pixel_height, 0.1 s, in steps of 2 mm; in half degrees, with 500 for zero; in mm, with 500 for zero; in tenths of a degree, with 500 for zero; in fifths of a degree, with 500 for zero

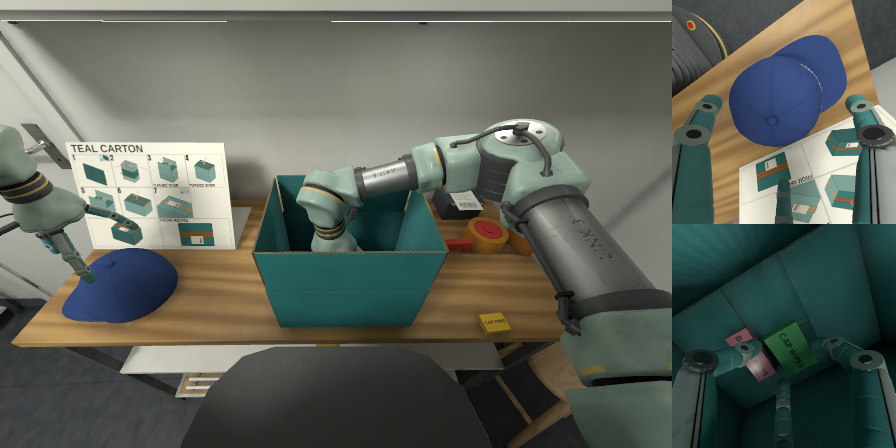R 9 492 329, 12 99 0, 53 -6 -85, 60, tips 0 -36 146, 36 22 147, -31 17 146. L -526 410 334, 0 100 0, -100 0 0, 142, tips 0 82 147, 71 -41 147, -71 -41 147. Base. Head 0 45. Camera 1366, 0 71 71, 100 0 0

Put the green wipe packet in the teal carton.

R338248478500499500509t500494501i503501500m495504501 L092248478t500500500i500500500m500500500 B500500500 E499500
